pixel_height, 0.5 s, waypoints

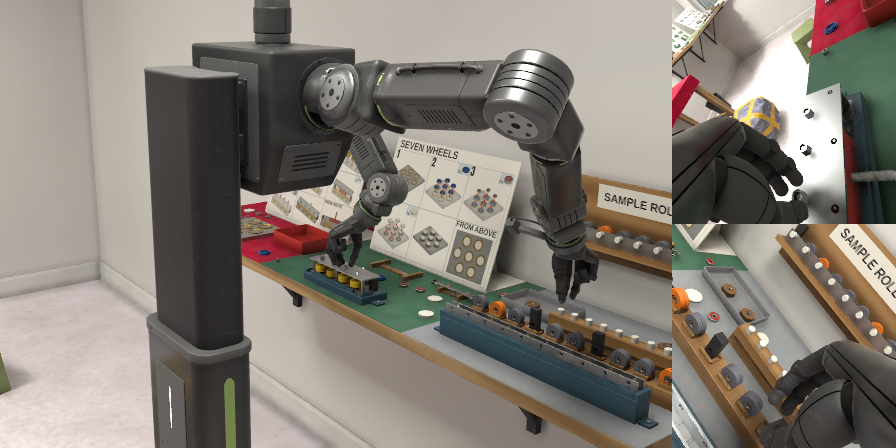R 397 489 1331, 0 100 0, 60 0 80, 16, tips 12 25 104, 20 54 105, 5 54 106, -8 33 55, -18 33 50. L 23 567 1745, 0 100 0, 94 0 -33, 11, tips 13 -26 105, 21 -48 105, 4 -50 105, -9 -36 47, -18 -35 43. Base. Camera 640, 0 27 96, 100 -1 0

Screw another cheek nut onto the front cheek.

R564293151500500500501t500500500i500500500m500500500r500500500l500500500 L344257080499373500508t500503500i499493500m501496500r500502507l501502506 B500500500
